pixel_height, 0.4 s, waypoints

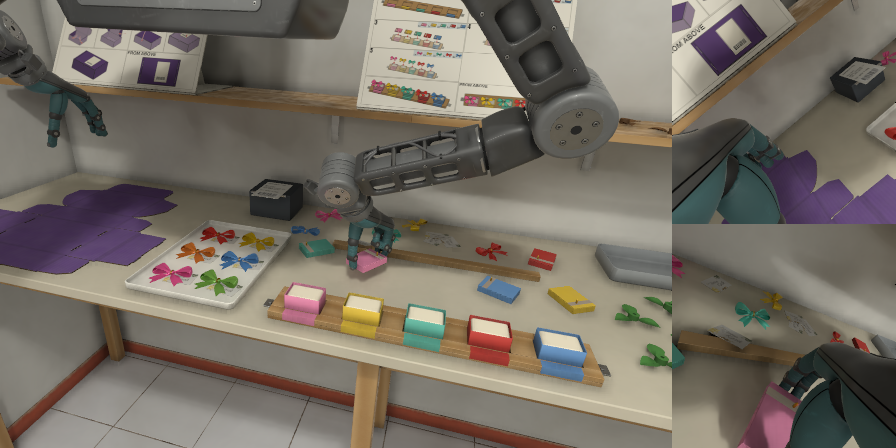R 85 425 769, 0 100 0, 75 0 67, 65, tips 15 7 125, 24 87 126, 7 87 125, -10 42 56. L -545 227 899, 1 100 1, -39 1 -92, 96, tips 15 12 123, 21 -106 124, 4 -106 125, -13 -107 122. Base. Camera 476, 2 41 91, 100 -5 0

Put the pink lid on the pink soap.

R360259056500465500485t500517499i499491500m500490499r499501499 L077135248500500500500 B499500500
